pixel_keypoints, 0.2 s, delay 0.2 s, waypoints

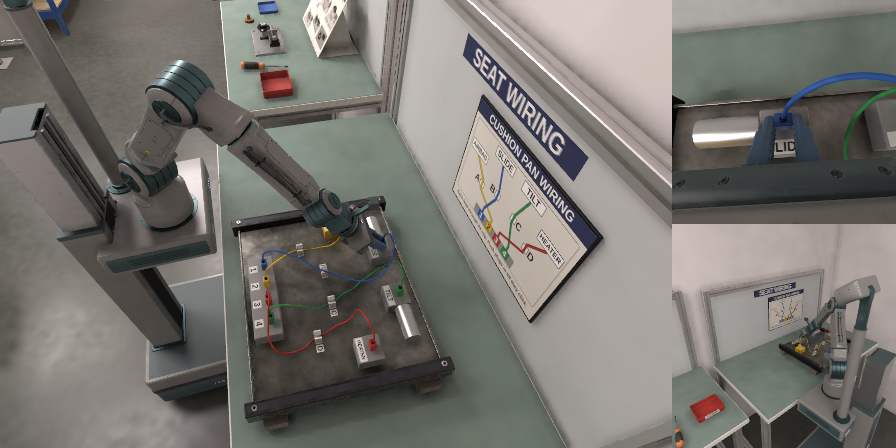R 112 48 1012, 64 37 67, 22 75 -62, 18. Base. Camera 918, 0 -64 -77

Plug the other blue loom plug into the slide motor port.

R515505509541526504543535515 B501500500
